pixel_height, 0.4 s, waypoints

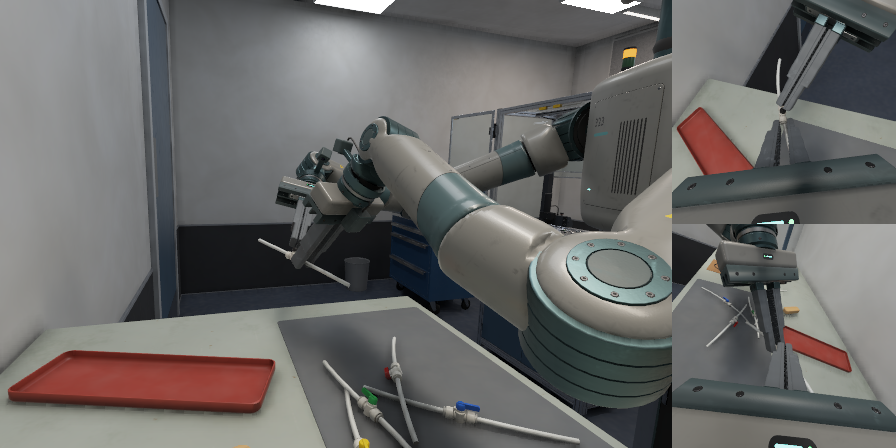R -69 138 685, -6 50 -87, -97 -24 -7, 2. L -55 167 650, -51 76 41, 70 9 71, 12. Base. Camera 308, 0 15 99, 100 -3 0

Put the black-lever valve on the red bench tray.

R299239170490535495498 L305258139506471504488 B500500500
